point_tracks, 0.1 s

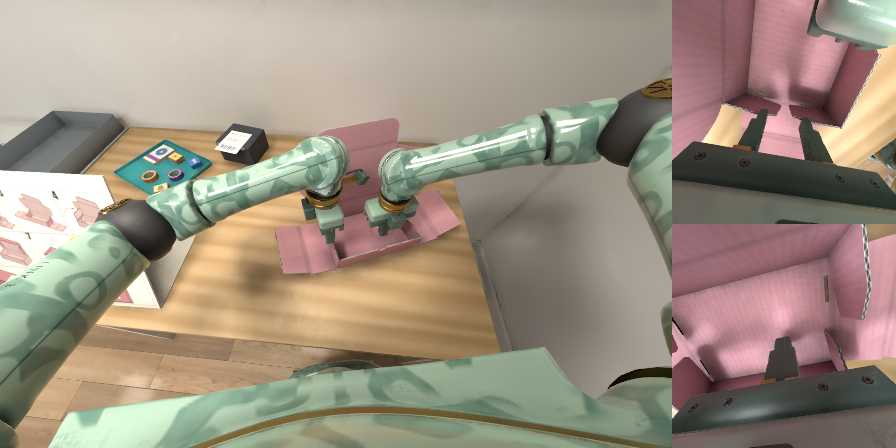R 124 18 589, 0 55 84, 96 -25 16, 0. L -22 13 536, 0 54 84, 29 81 -52, 45. Base. Head -6 57. Camera 528, 0 -55 -83
0: (391.6, 201.0, 0.488)
1: (378.5, 230.7, 0.587)
2: (385.5, 228.8, 0.590)
10: (323.6, 196.3, 0.435)
11: (329.5, 239.9, 0.519)
12: (322.4, 217.8, 0.553)
base: (0.000, 0.000, 0.000)
head: (-0.113, 0.987)

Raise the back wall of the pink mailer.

0: (403.4, 182.2, 0.449)
1: (387.1, 217.5, 0.547)
2: (394.7, 215.5, 0.551)
10: (323.4, 198.8, 0.444)
11: (329.1, 241.5, 0.527)
12: (322.2, 220.5, 0.561)
